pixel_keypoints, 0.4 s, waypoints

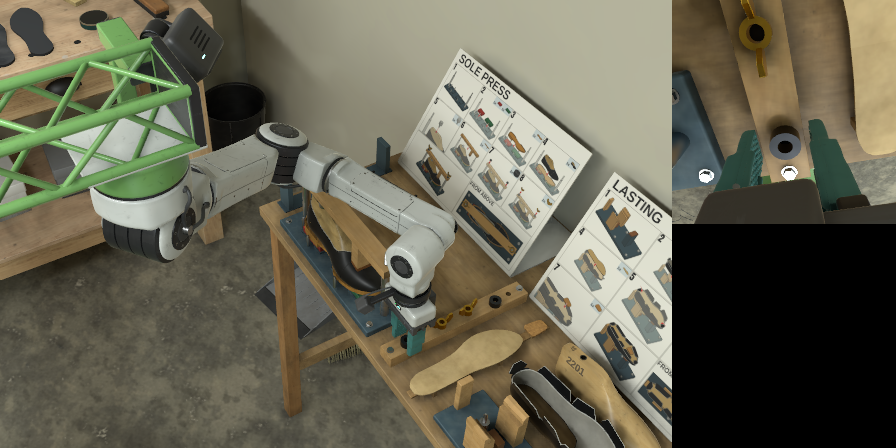R 131 212 1591, 1 72 70, 50 60 -62, 40. Base. Camera 1302, 0 -72 -70

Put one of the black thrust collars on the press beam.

R573607500565661495574679506 B500500500
